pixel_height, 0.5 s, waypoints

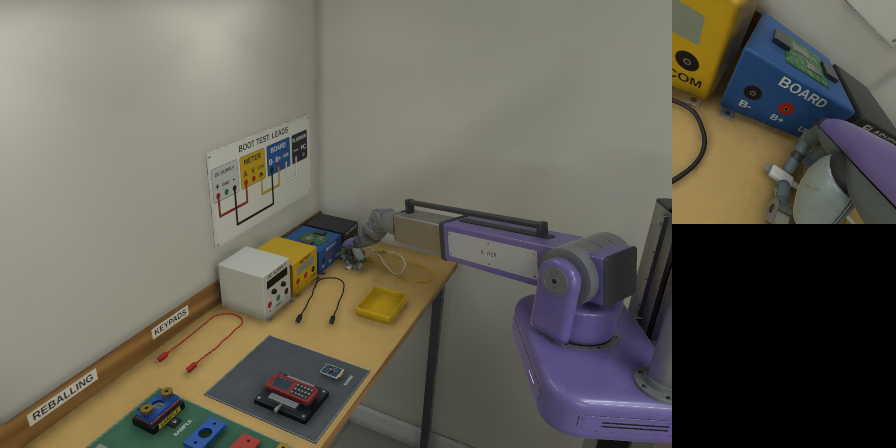R 51 850 1527, -2 100 -3, -64 1 77, 0, tips 18 36 103, 19 59 103, 7 33 76, -8 30 69, -17 31 61. Base. Camera 845, 0 41 91, 100 0 0

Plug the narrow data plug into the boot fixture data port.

R351264008500500500500t500502500i501496499m500500498r499500497l501500499 B500500500
